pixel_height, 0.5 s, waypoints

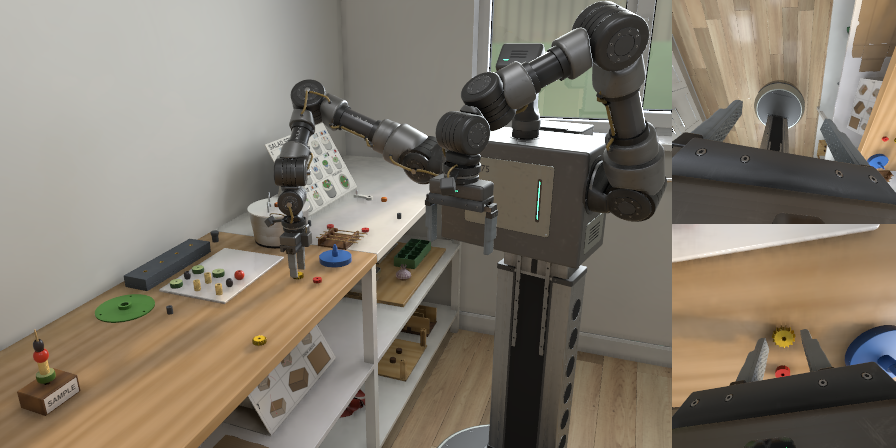R -139 717 1591, 1 100 0, 32 0 95, 46. L 217 443 1086, 0 100 0, -77 0 64, 110. Base. Camera 743, -1 34 94, 100 4 0

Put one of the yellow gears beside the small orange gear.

R297272014500500500460 L458240300 B500500500
